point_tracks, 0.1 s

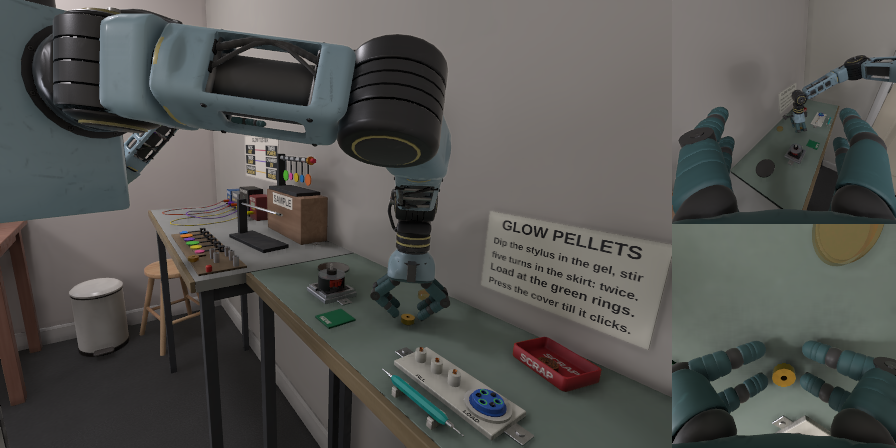R 135 176 651, -2 98 22, 98 6 -20, 31, tips 19 -23 109, 19 24 109, -19 24 109, -19 -24 109. L -221 -260 826, 88 24 -41, -46 23 -86, 112, tips 19 66 131, 19 -66 131, -19 -66 131, -19 66 131. Base. Camera 316, 2 -97 -22
0: (411.0, 255.8, 0.625)
1: (393.1, 315.2, 0.656)
2: (420.7, 318.3, 0.646)
3: (0.019, -0.023, 0.109)
4: (0.019, 0.024, 0.109)
5: (-0.019, 0.024, 0.109)
6: (-0.019, -0.024, 0.109)
10: (205.8, 108.7, 0.875)
11: (222.2, 112.8, 0.769)
12: (260.3, 115.1, 0.883)
13: (0.019, 0.066, 0.131)
14: (0.019, -0.066, 0.131)
15: (-0.019, -0.066, 0.131)
16: (-0.019, 0.066, 0.131)
base: (0.000, 0.000, 0.000)

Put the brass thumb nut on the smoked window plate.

0: (410.4, 259.4, 0.626)
1: (392.7, 318.4, 0.658)
2: (420.2, 321.5, 0.648)
3: (0.019, -0.024, 0.109)
5: (-0.019, 0.023, 0.109)
6: (-0.019, -0.023, 0.109)
10: (205.6, 108.7, 0.874)
11: (222.1, 112.7, 0.769)
12: (260.2, 115.1, 0.882)
